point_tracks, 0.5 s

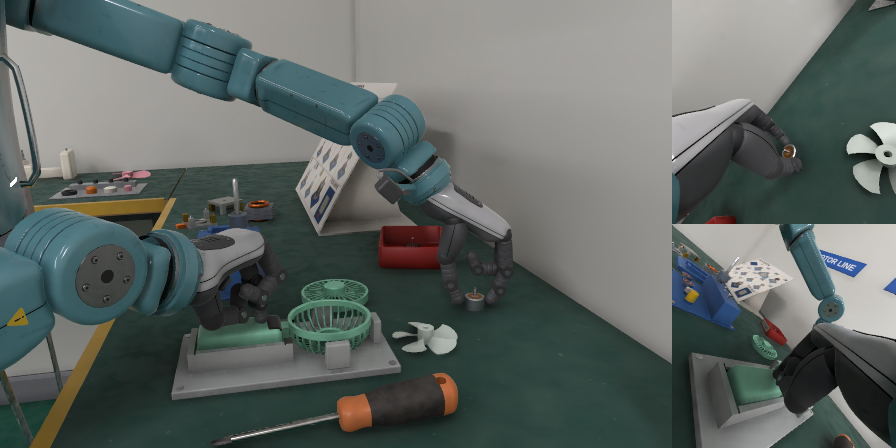R -76 91 546, 30 71 63, 47 -69 55, 0, tips 21 44 80, 17 47 124, 6 44 74. L 169 84 658, 3 97 26, -100 1 8, 13, tips 16 -27 125, 15 -67 126, 6 -43 74. Base. Camera 278, -3 -96 -26
0: (206.0, 229.5, 0.470)
1: (254.1, 321.3, 0.540)
2: (265.0, 305.8, 0.551)
3: (0.021, 0.044, 0.080)
4: (0.017, 0.047, 0.124)
5: (0.006, 0.044, 0.074)
10: (478.0, 195.9, 0.627)
11: (460.1, 292.6, 0.659)
12: (487.8, 292.6, 0.656)
13: (0.016, -0.027, 0.125)
14: (0.015, -0.067, 0.126)
15: (0.006, -0.043, 0.074)
base: (0.000, 0.000, 0.000)

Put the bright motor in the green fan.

0: (211.0, 249.0, 0.474)
1: (255.9, 341.5, 0.541)
2: (267.0, 326.2, 0.553)
4: (0.020, 0.034, 0.118)
5: (0.006, 0.043, 0.075)
10: (479.3, 196.8, 0.627)
11: (466.6, 293.4, 0.659)
12: (483.4, 293.5, 0.657)
13: (0.016, -0.042, 0.121)
14: (0.017, -0.051, 0.122)
15: (0.006, -0.044, 0.071)
